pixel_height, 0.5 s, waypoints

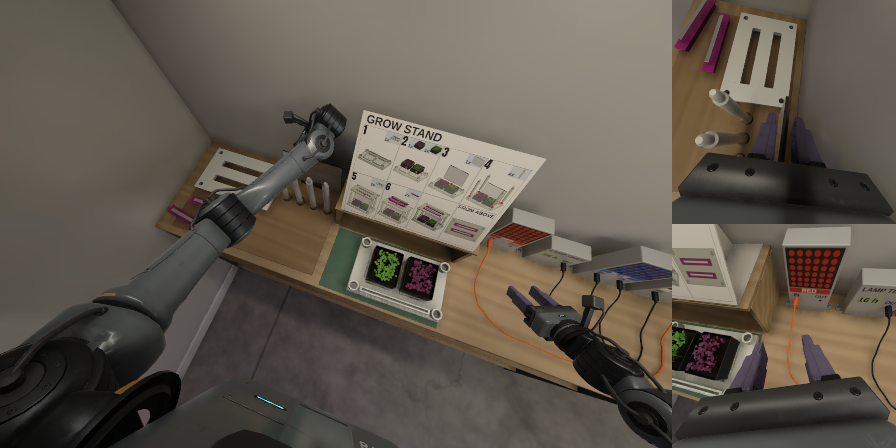R 497 648 58, 0 71 71, 100 0 0, 50. L -134 646 520, -57 79 22, 36 0 93, 23. Base. Head 20 69. Camera 854, 0 93 36, 100 0 0

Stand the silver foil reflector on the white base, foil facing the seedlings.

R523292205500500500500 L294154170501497501500 B500500500
